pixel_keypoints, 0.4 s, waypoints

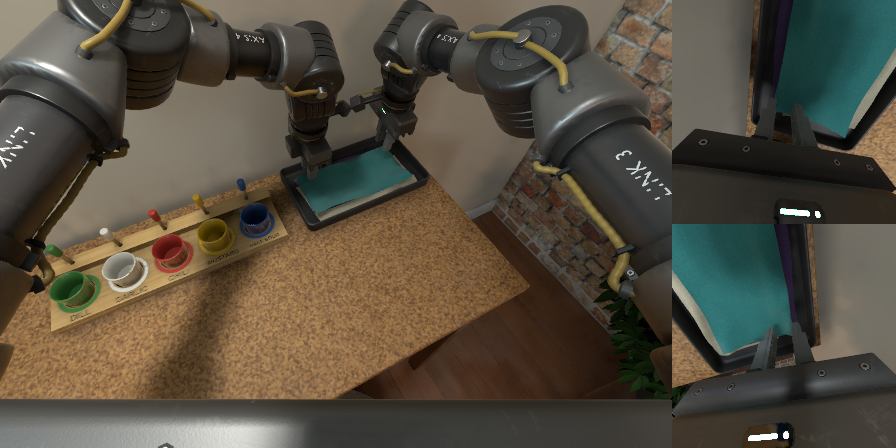R 114 -198 776, -7 42 90, -45 -82 35, 22. L -60 -124 729, -8 43 90, 44 83 -36, 22. Base. Head 0 56. Camera 1441, 0 -56 -83

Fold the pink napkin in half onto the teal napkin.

R568304437560380443547354449 L477350432480423440471395446 B500500500 E500500
